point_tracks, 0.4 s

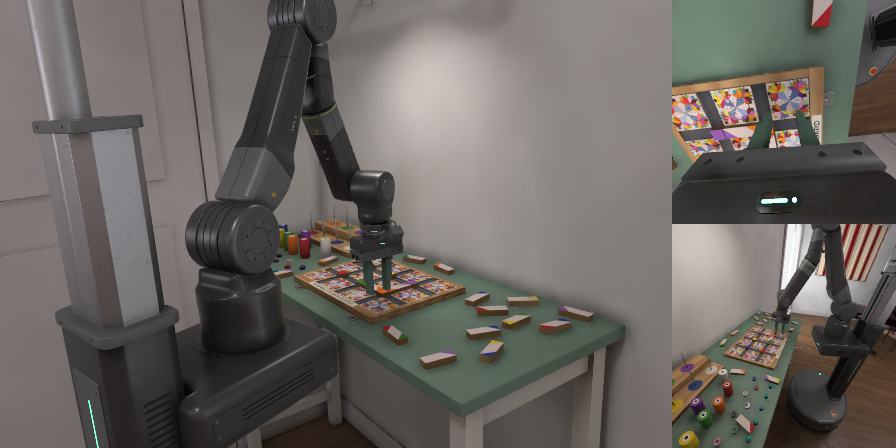R 94 140 1181, 6 97 25, -87 17 -47, 34. Base. Camera 478, -6 -97 -24
0: (375.0, 234.1, 1.152)
1: (387.1, 283.0, 1.194)
2: (367.1, 288.5, 1.169)
base: (0.000, 0.000, 0.000)

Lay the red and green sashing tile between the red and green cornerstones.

0: (385.4, 249.9, 1.047)
1: (399.1, 303.3, 1.087)
2: (376.4, 309.3, 1.065)
